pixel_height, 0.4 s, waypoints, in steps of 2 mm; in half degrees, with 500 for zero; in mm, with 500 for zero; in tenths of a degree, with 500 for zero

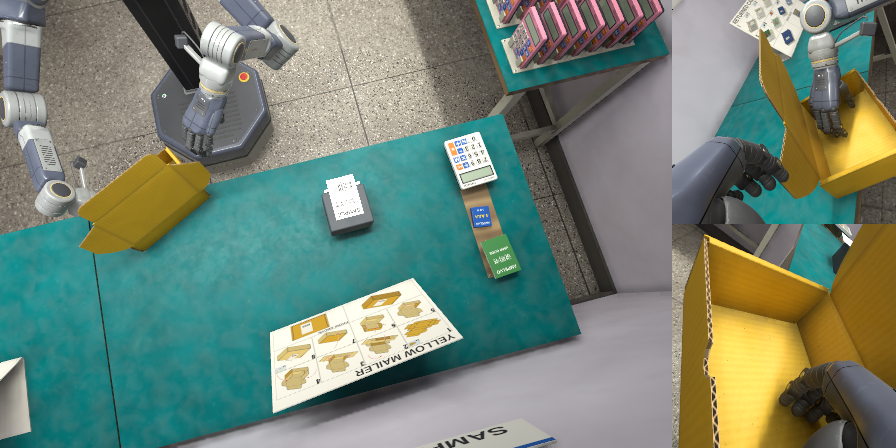R -550 1140 266, 0 100 -1, 100 0 7, 69, tips 15 5 125, 22 90 125, 4 89 125, -13 90 122, -28 91 108. L -309 918 404, -3 100 -6, 59 6 80, 73, tips 15 -3 125, 21 -90 125, 4 -91 126, -13 -92 122, -27 -89 109. Base. Camera 1937, 0 98 19, 100 0 0

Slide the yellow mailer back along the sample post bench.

R145210392501500502506t500499500i500500500m498509502r500500500l500500500 L196121486493481506498t500499500i500500500m500501500r500502500l499498499 B500500500
